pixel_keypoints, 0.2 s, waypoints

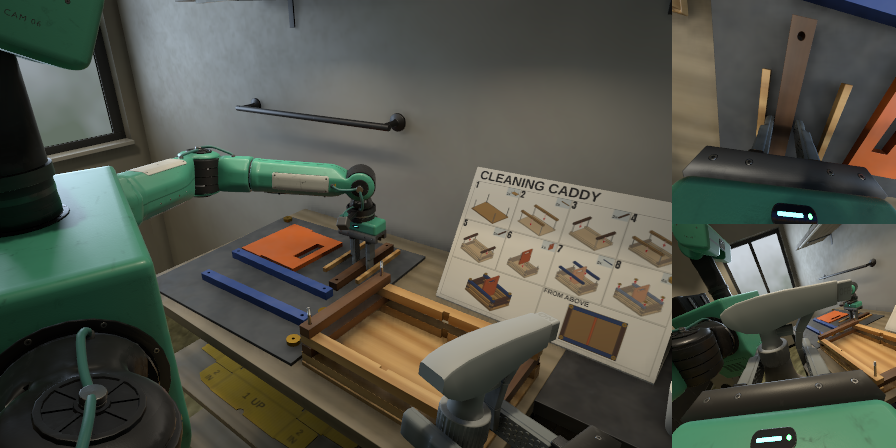R 82 141 344, -58 -30 76, 81 -12 58, 51. L 67 95 1159, 5 91 40, -77 -22 59, 30. Base. Camera 585, -5 -91 -41

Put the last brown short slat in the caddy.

R777912499578806504638759496 L524490501 B500500500
